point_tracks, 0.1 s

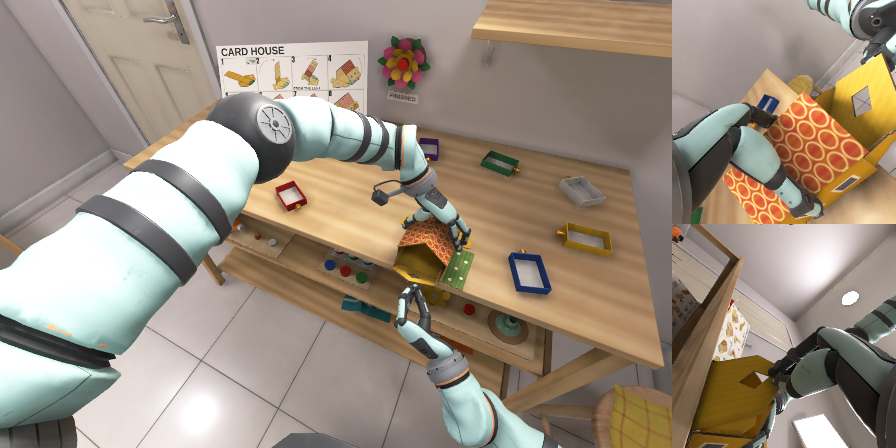R 140 122 540, 15 -80 57, -92 -32 -21, 0, tips 11 35 103, 19 39 105, 3 40 104. L 197 26 605, 6 66 75, -87 -34 36, 81, tips 12 18 99, 18 -93 103, 4 -92 103. Base. Camera 548, -5 -65 -75
0: (412.3, 361.2, 0.471)
1: (417.2, 291.8, 0.542)
2: (407.6, 288.8, 0.538)
3: (0.011, 0.035, 0.103)
4: (0.019, 0.039, 0.105)
5: (0.003, 0.040, 0.104)
10: (444.9, 192.4, 0.515)
11: (408.4, 227.4, 0.623)
12: (457.3, 244.8, 0.587)
13: (0.012, 0.018, 0.099)
14: (0.018, -0.093, 0.103)
15: (0.004, -0.092, 0.103)
base: (0.000, 0.000, 0.000)

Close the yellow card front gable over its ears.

0: (414.7, 352.4, 0.469)
1: (419.1, 284.5, 0.542)
2: (409.4, 281.3, 0.537)
3: (0.011, 0.037, 0.103)
4: (0.020, 0.042, 0.105)
5: (0.003, 0.041, 0.105)
10: (445.2, 193.5, 0.516)
11: (408.1, 227.9, 0.624)
12: (456.9, 245.6, 0.588)
13: (0.013, 0.015, 0.100)
14: (0.018, -0.087, 0.104)
